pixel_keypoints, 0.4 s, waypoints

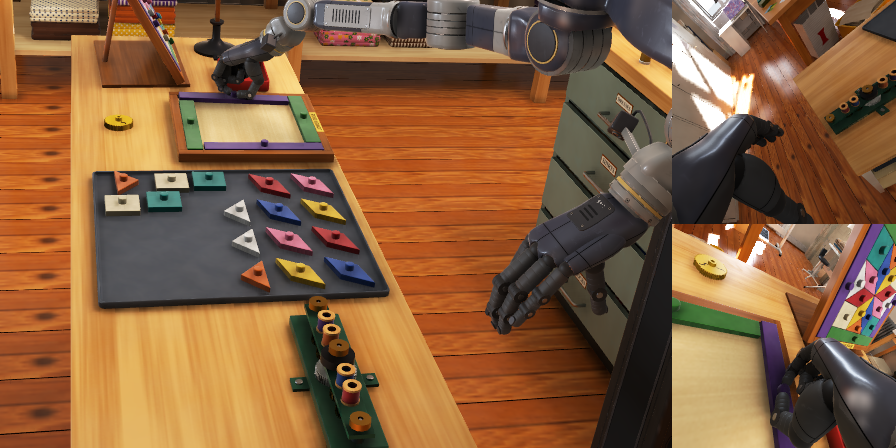R -205 -254 2061, -19 85 50, -92 -33 21, 2, tips 18 34 106, 18 58 108, 6 44 66, -10 41 59, -21 41 53. L 222 87 1071, -10 87 49, 97 -3 25, 96, tips 15 12 123, 21 -106 124, 4 -106 125, -13 -107 122, -28 -104 102. Base. Camera 827, 10 -87 -49

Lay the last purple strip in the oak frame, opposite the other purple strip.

R404229500401314501394311501t500501499i501497498m500500500r500500501l500500500 L734473500760619500659627500 B500500500
